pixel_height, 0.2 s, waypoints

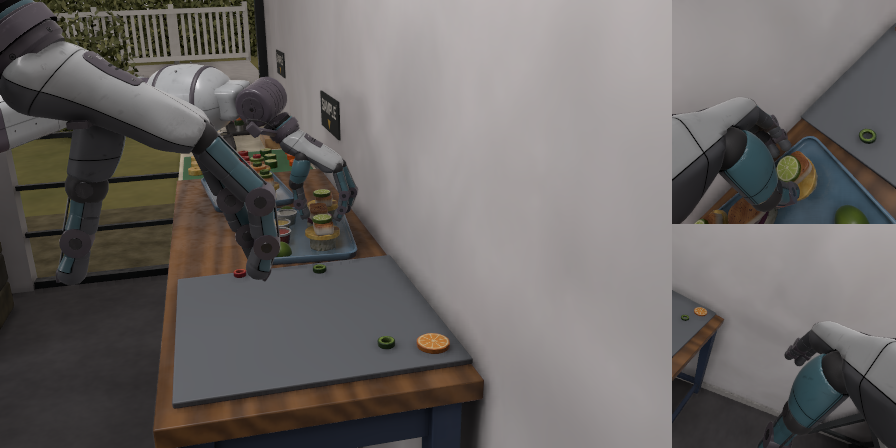R -139 184 466, 1 100 0, 100 -1 9, 119, tips 21 -14 152, 30 130 154, 6 130 155. L -43 409 1266, -1 100 0, -100 -1 9, 49, tips 21 -24 153, 34 -92 155, 9 -93 155. Camera 496, -1 33 94, 100 3 0

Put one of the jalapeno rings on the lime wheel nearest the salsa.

R165255312500500501500t500500500i500500500m500500500 L321204098500499500500t500500500i500500500m500501500
